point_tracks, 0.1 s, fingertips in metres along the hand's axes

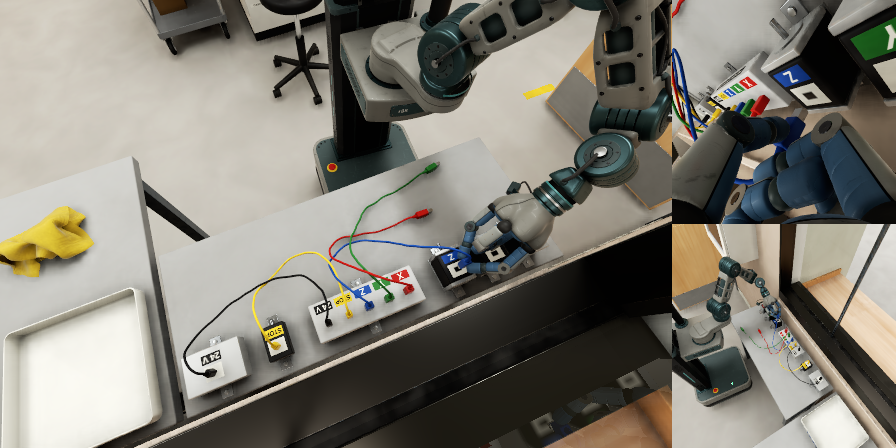R 262 65 614, -59 62 52, 45 79 -43, 8, tips 0 -7 158, -17 0 122, 0 20 159, 23 0 93. Base. Camera 717, -4 -38 -92
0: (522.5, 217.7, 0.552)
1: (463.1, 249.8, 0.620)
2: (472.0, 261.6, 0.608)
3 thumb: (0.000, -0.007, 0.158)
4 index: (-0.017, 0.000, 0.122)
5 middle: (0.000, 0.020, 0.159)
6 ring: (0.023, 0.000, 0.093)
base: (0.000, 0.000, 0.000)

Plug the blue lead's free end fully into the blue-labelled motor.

0: (520.2, 218.9, 0.558)
1: (463.2, 252.6, 0.625)
2: (469.5, 260.9, 0.616)
3 thumb: (0.000, 0.010, 0.147)
4 index: (-0.024, 0.000, 0.107)
5 middle: (0.000, -0.003, 0.147)
6 ring: (0.023, 0.000, 0.098)
